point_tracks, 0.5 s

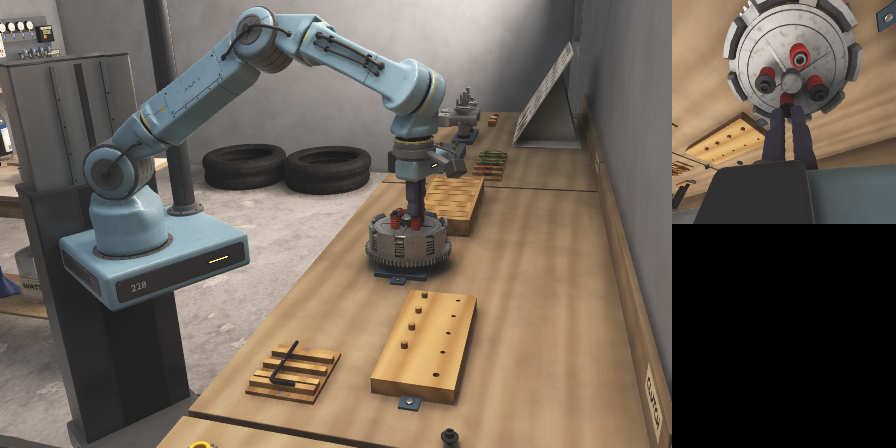R 132 -28 1042, 5 94 35, 65 -30 70, 8. Base. Camera 460, -5 -93 -35
0: (413.0, 136.1, 1.001)
1: (409.1, 208.8, 1.032)
2: (418.3, 204.1, 1.052)
base: (0.000, 0.000, 0.000)

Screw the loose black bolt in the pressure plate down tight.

0: (413.7, 136.9, 0.997)
1: (412.2, 211.7, 1.020)
2: (416.6, 203.3, 1.059)
